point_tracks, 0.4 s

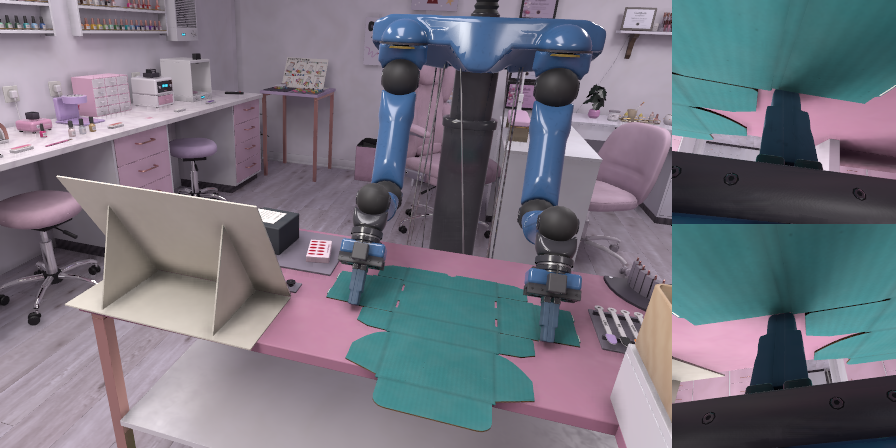R 39 159 989, -20 95 -23, 96 14 -24, 0. L 404 214 894, -19 96 -22, 96 14 -23, 0. Base. Camera 546, 4 -92 -39
0: (363.9, 243.5, 1.016)
1: (348.9, 297.3, 0.991)
2: (358.1, 299.1, 0.986)
10: (552.0, 273.4, 0.920)
11: (552.0, 335.9, 0.891)
12: (540.8, 333.9, 0.896)
base: (0.000, 0.000, 0.000)

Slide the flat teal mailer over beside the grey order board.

0: (367.9, 235.4, 1.052)
1: (354.8, 287.6, 1.043)
2: (363.7, 289.2, 1.039)
10: (549.7, 263.5, 0.957)
11: (547.7, 323.2, 0.943)
12: (537.1, 321.3, 0.948)
